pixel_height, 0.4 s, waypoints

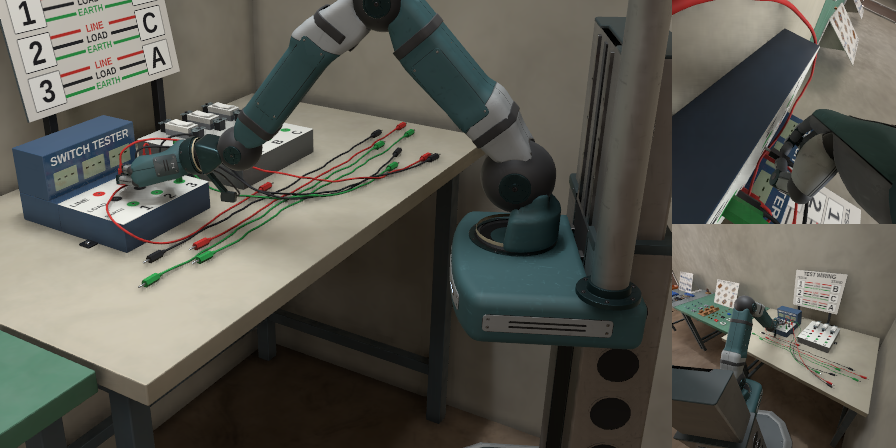R -370 584 1464, -56 31 77, -81 0 -59, 2, tips 17 34 107, 19 56 108, 6 46 63. Base. Camera 667, 0 43 90, 100 1 0

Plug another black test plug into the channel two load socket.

R135179068498500498498t504519488i504484487m500500500 B500500500
